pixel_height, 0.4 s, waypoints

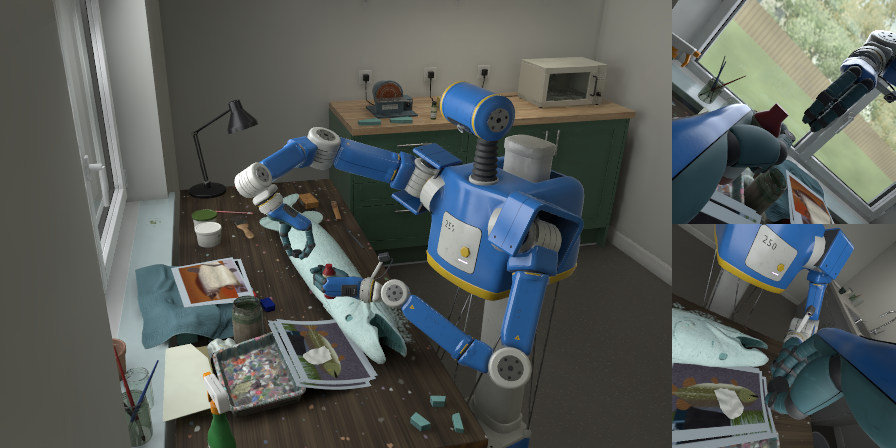R -100 744 1459, 0 100 0, 97 0 -22, 17, tips 15 29 124, 21 61 125, 4 61 125. L -50 804 1461, -62 2 79, 79 3 61, 0, tips 35 -76 95, 20 -37 77, 5 -34 71. Base. Camera 1072, 0 41 91, 100 0 0

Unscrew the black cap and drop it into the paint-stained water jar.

R275253307500589500486t502515496i499490497m500494498 L309276259500490500500t495486483i500502493m500498497 B500500500
